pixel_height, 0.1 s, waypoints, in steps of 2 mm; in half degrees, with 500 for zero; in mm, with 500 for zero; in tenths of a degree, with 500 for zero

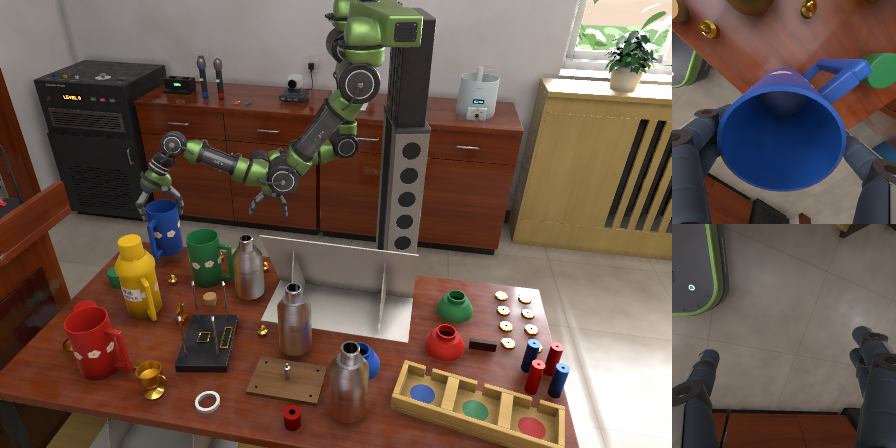R -269 1054 1818, -21 98 -4, -95 -21 -21, 126, tips 0 -75 146, 12 74 147, -12 74 147. L -545 811 1384, -1 100 0, -86 -1 -51, 87, tips 0 52 145, 12 -52 147, -12 -52 147. Base. Camera 1746, 1 52 85, 100 -1 0

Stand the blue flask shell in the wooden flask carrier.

R267211347500501500500i500500500m500500500 L158197495500500500485t500465495i500532497m500532497 B500500500
